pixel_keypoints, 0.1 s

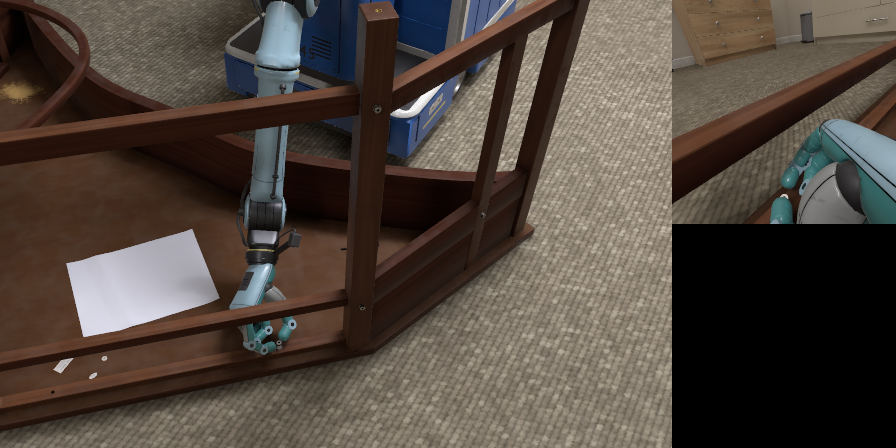R -110 237 1481, 46 86 23, -69 51 -52, 4, tips 21 40 128, 21 72 130, 7 52 83, -12 48 74, -26 47 67. Camera 1287, 2 -69 -72

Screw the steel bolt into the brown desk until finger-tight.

R408608496445674500440683502t500500500i500500500m500500502r500500502l501500502
